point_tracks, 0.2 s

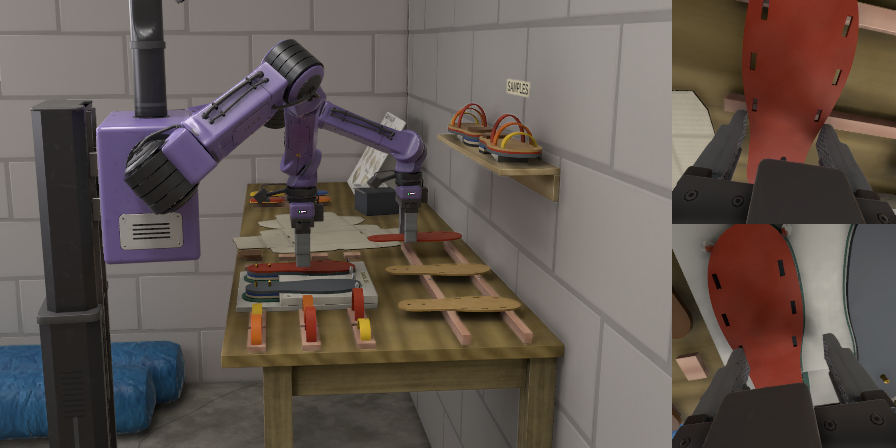R -72 69 1802, 1 98 21, 8 21 -97, 78. L 177 23 2045, 1 98 21, 8 21 -97, 73. Base. Camera 520, 0 -98 -21
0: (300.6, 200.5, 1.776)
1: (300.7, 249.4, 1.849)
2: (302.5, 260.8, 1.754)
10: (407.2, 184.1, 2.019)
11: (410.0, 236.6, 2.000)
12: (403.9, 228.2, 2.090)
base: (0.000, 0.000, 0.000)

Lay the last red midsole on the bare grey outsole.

0: (326.7, 202.9, 1.729)
1: (325.8, 253.4, 1.799)
2: (328.8, 264.5, 1.709)
10: (392.9, 183.6, 1.963)
11: (395.0, 237.4, 1.946)
12: (389.7, 229.1, 2.032)
